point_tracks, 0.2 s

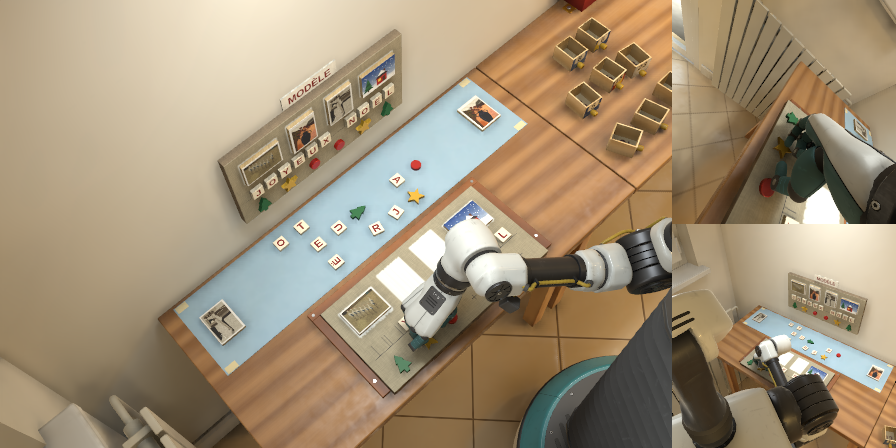R 175 194 1328, 13 41 90, -74 65 -19, 14, tips 18 28 106, 16 69 111, 7 44 74, -10 40 66, -21 39 59. Base. Camera 1298, -8 -47 -88
0: (431.6, 310.4, 1.220)
1: (439.0, 324.5, 1.331)
2: (425.7, 337.1, 1.325)
3: (0.018, 0.028, 0.106)
4: (0.016, 0.069, 0.111)
5: (0.007, 0.044, 0.074)
6: (-0.010, 0.040, 0.066)
7: (-0.021, 0.039, 0.059)
base: (0.000, 0.000, 0.000)

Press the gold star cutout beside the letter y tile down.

0: (431.3, 310.2, 1.219)
1: (439.1, 324.0, 1.331)
2: (425.2, 337.1, 1.324)
3: (0.017, 0.025, 0.106)
4: (0.016, 0.071, 0.108)
6: (-0.010, 0.041, 0.066)
7: (-0.021, 0.039, 0.060)
